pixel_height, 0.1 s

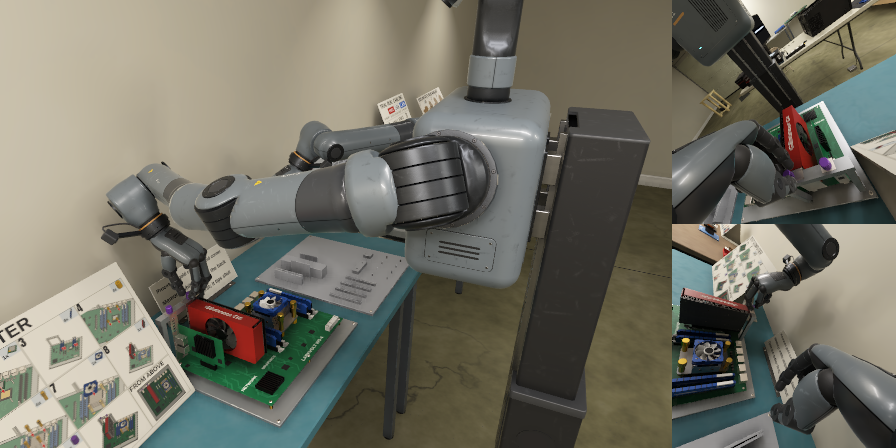R -140 493 1077, 0 100 0, -95 0 -31, 7, tips 16 30 124, 25 63 125, 6 44 74, -13 40 67. L -313 549 833, 0 100 0, -99 0 17, 9, tips 18 -33 124, 25 -59 125, 6 -59 125, -13 -42 56. Base. Camera 702, 0 43 90, 100 0 0

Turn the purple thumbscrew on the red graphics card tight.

R280217209500500500501t500500500i500499500m500500500r500500499 L187290153500451500512t499506500i501493500m500494500r500501506 B500500500
